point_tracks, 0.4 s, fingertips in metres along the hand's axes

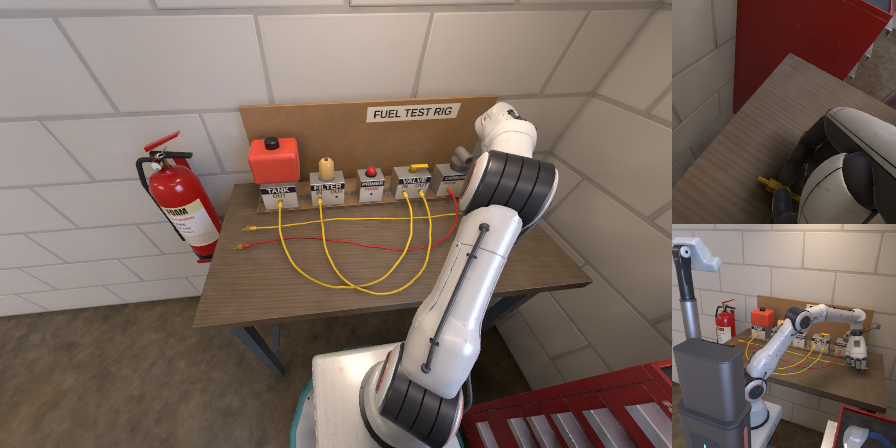R 533 -50 790, 18 46 87, 18 85 -49, 0, tips 25 52 155, 27 78 157, 9 62 98, -14 58 87, -31 57 79. Base. Camera 1408, 0 -68 -73
0: (506.6, 187.8, 0.686)
1: (488.9, 206.1, 0.795)
2: (491.8, 211.0, 0.785)
3 thumb: (0.025, 0.052, 0.155)
4 index: (0.027, 0.078, 0.157)
5 middle: (0.009, 0.062, 0.098)
6 ring: (-0.014, 0.058, 0.087)
7 little: (-0.031, 0.057, 0.079)
base: (0.000, 0.000, 0.000)

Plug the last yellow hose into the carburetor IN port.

0: (517.1, 186.1, 0.644)
1: (494.5, 202.0, 0.759)
2: (499.3, 206.7, 0.751)
3 thumb: (0.025, 0.065, 0.148)
4 index: (0.028, 0.065, 0.149)
5 middle: (0.009, 0.062, 0.097)
6 ring: (-0.015, 0.059, 0.086)
7 little: (-0.030, 0.057, 0.078)
